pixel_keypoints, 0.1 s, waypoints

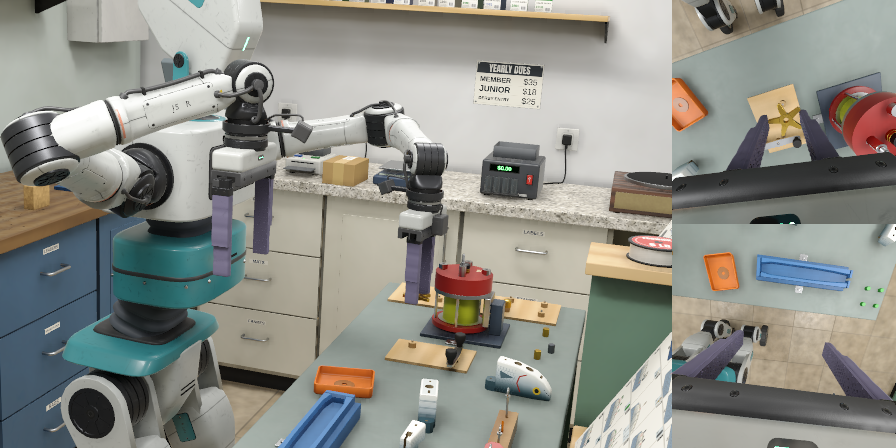R -140 48 1408, -5 97 23, -33 20 -92, 128. L 156 132 1797, -5 97 23, 45 -18 87, 50. Base. Camera 654, 5 -97 -23

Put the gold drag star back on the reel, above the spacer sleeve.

R409429500426529500385564500 L595473504586557504596572504 B500500500
